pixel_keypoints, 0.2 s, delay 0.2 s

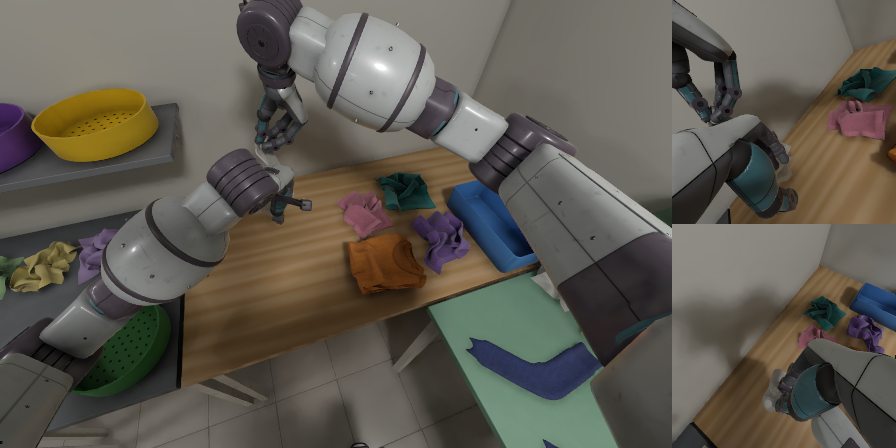R -166 -200 610, -64 50 58, 68 1 74, 0, tips 22 51 154, 30 68 156, 6 62 155. L -136 -41 663, -10 53 84, -8 84 -53, 42, tips 22 -27 153, 30 -89 155, 6 -90 155. Base. Head -7 51. Camera 695, 0 -63 -78

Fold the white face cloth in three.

R456311499425369499432372499t504537482i499474488m502487493 L460424533446481524455450528t500500500i500500500m500500500 B500500500
